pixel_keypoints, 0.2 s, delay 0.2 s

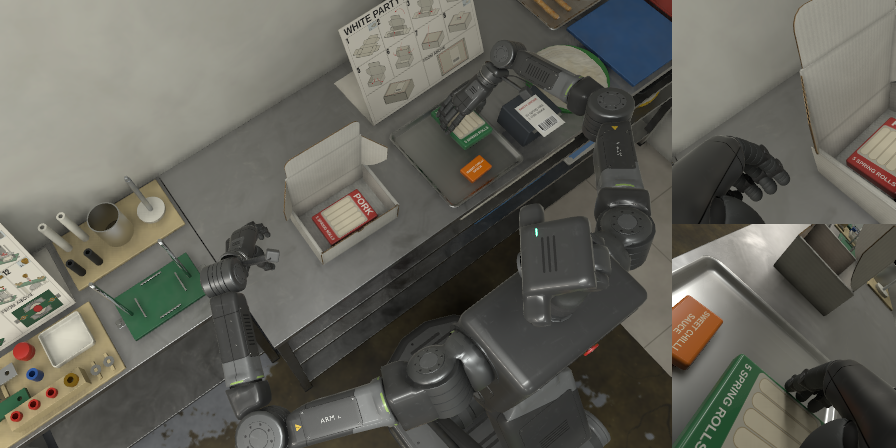R 354 -290 1633, 1 33 94, -83 53 -18, 96, tips 15 -5 125, 21 107 124, 4 106 125, -12 101 122, -28 107 100. L -158 60 1360, 37 27 89, 24 90 -37, 64, tips 15 -7 124, 21 -86 125, 4 -86 126, -12 -86 121, -28 -89 109. Base. Camera 2261, -5 -40 -91

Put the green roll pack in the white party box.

R636331450645357450610374457t498511501i500496502m500494501r498504499l500500501 L404519499435565498427511500t500500500i500500500m500500500r500500500l500500500 B500500500
